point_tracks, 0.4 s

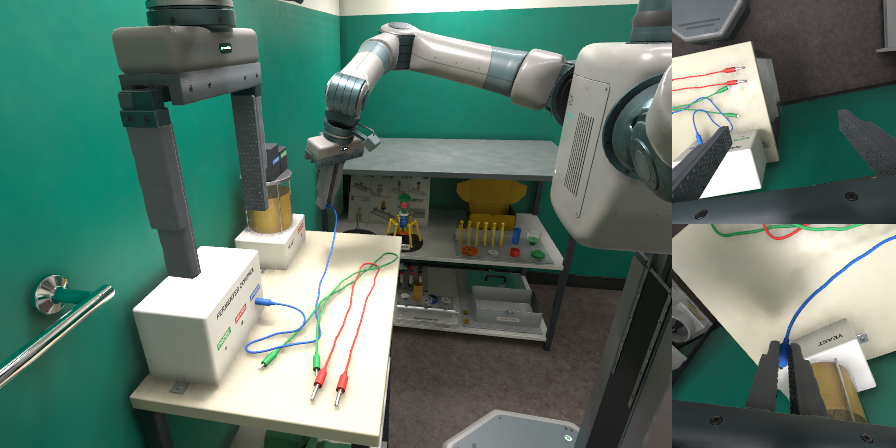R -25 -53 944, -18 77 61, -76 29 -58, 12. L -104 1 378, 3 91 41, -24 41 -88, 128. Camera 490, -3 -91 -41
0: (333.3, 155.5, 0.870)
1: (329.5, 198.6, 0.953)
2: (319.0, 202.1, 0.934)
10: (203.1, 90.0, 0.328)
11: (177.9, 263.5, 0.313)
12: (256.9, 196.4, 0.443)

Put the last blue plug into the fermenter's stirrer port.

0: (329.6, 129.1, 0.851)
1: (319.3, 177.1, 0.924)
2: (314.6, 179.7, 0.908)
10: (203.1, 90.1, 0.328)
11: (178.0, 263.6, 0.313)
12: (257.0, 196.5, 0.443)
